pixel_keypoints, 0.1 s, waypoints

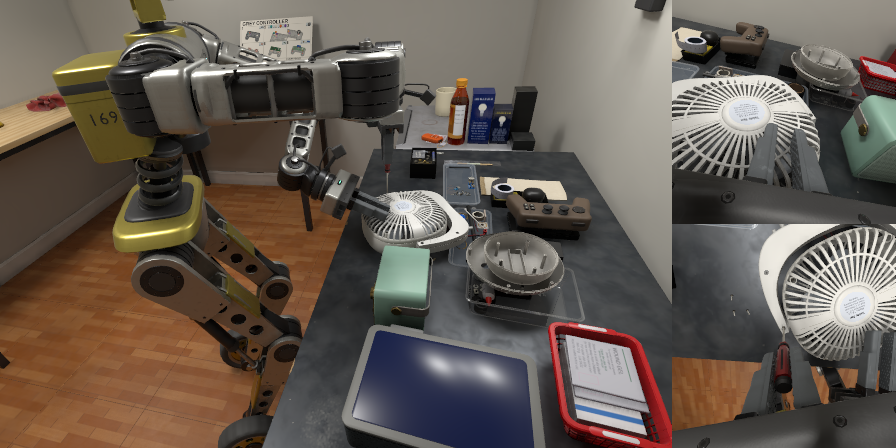R 117 -155 849, 7 82 56, 7 56 -83, 14. L 98 -26 782, 92 40 -3, -28 57 -77, 15. Base. Camera 1271, -8 -82 -57

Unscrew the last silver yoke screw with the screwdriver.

R551325502547400494553405510 L495450505544493506547476512 B500500500
